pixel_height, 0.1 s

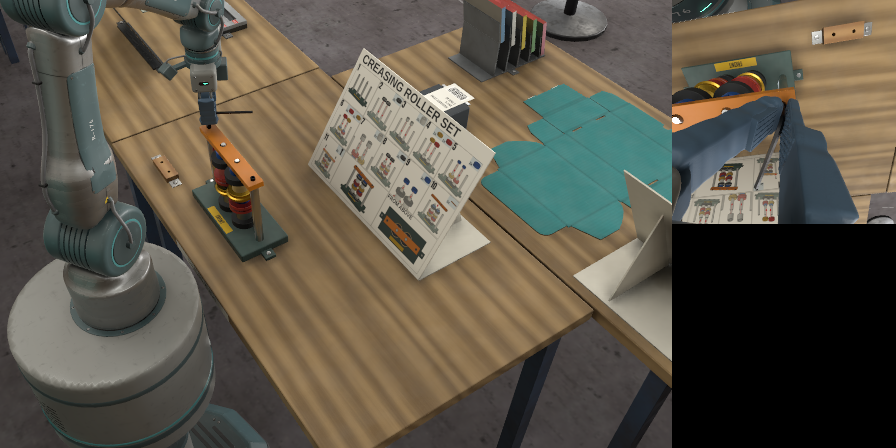R -262 903 1189, -4 100 -1, -14 0 99, 4. Base. Camera 1111, 0 71 70, 100 0 0

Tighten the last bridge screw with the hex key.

R209119206500557499496 B500500500
